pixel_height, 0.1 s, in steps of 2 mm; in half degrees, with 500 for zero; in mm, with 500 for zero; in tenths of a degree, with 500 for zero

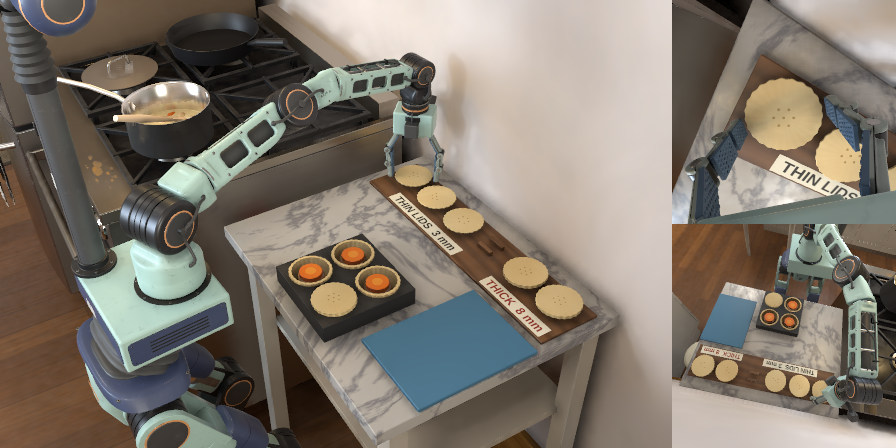R 148 1109 1617, 0 100 0, 96 0 -27, 101. Base. Camera 1941, -3 62 79, 100 4 0

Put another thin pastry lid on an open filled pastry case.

R413171416500500500500 B500500500
